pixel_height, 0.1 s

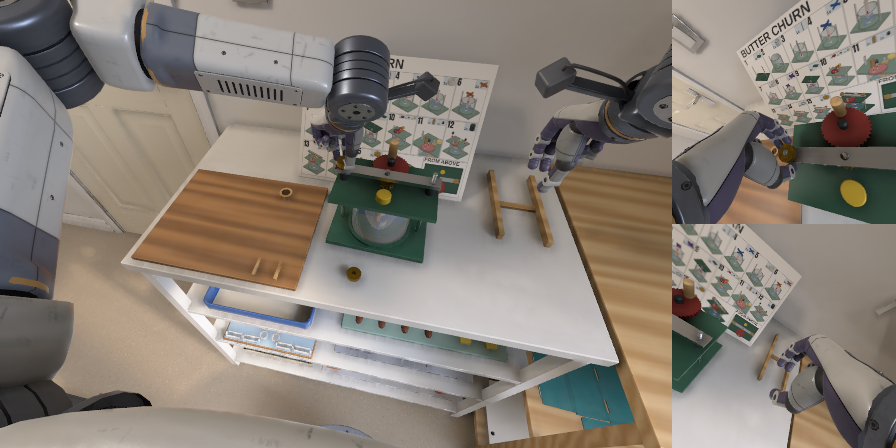R 317 300 348, 0 100 0, 28 0 96, 36, tips 15 22 124, 23 72 126, 6 72 125, -10 41 66, -21 39 59. L 16 354 446, 1 100 0, 25 0 -97, 28, tips 15 -25 124, 24 -67 125, 6 -68 125, -10 -40 66, -21 -39 59. Base. Head 12 51. Camera 532, 0 77 64, 100 0 0

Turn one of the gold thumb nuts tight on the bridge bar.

R542172232500500500501t500500500i500500500m500500500r500500500l500500499 L344159178500464501495t500498500i500504500m500504500r500500499l500500499 B500500500
